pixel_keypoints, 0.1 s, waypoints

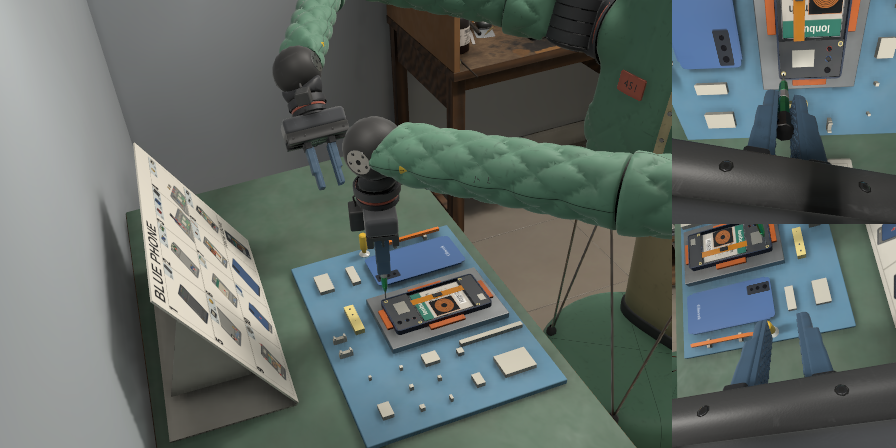R -10 -77 1229, 29 95 -13, -95 26 -19, 24. L 74 60 1103, 10 80 59, 4 59 -80, 12. Camera 829, -10 -80 -60

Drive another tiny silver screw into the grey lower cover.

R474339500505429500482438500 L540460498547558502545547493
